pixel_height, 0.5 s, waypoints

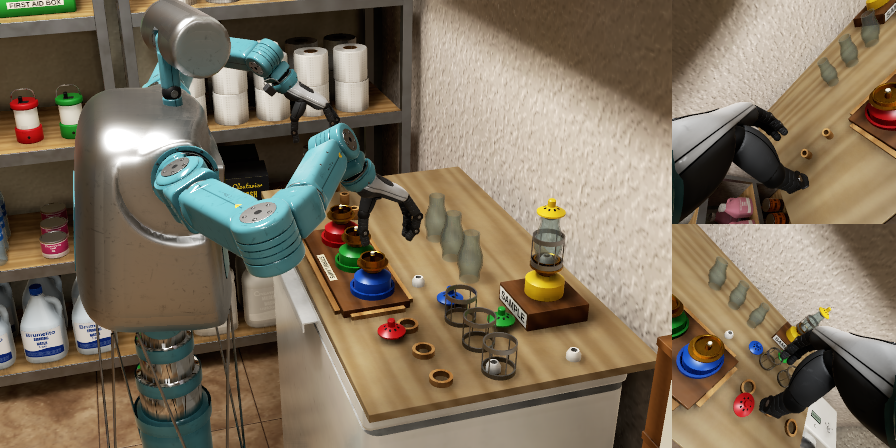R 77 736 1465, 0 100 0, 94 0 34, 68, tips 15 5 124, 21 88 126, 5 88 126. L -71 737 2006, 0 100 0, -98 0 -17, 68, tips 15 -5 125, 21 -88 126, 4 -88 125. Base. Camera 957, -1 44 90, 100 2 0

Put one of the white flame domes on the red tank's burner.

R385235220500500500501t499499501i500500500m500499499 L313135220500500500499t500500500i500500500m500500500 B500457499
